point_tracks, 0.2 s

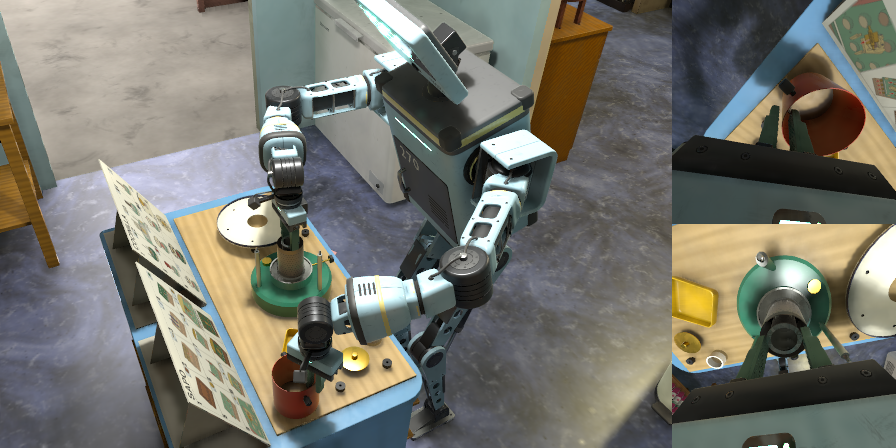R -118 39 1600, -2 77 64, -46 -58 68, 47. L -46 348 1364, -2 77 64, -85 -35 39, 15. Base. Camera 1247, 2 -77 -64
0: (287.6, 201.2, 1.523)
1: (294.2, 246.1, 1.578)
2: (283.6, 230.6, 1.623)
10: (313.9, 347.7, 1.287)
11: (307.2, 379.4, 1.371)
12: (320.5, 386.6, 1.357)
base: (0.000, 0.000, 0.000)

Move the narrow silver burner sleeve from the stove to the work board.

0: (287.5, 201.0, 1.523)
1: (293.4, 244.8, 1.581)
2: (284.3, 231.5, 1.619)
10: (313.9, 346.8, 1.285)
11: (307.2, 378.5, 1.369)
12: (320.5, 385.7, 1.355)
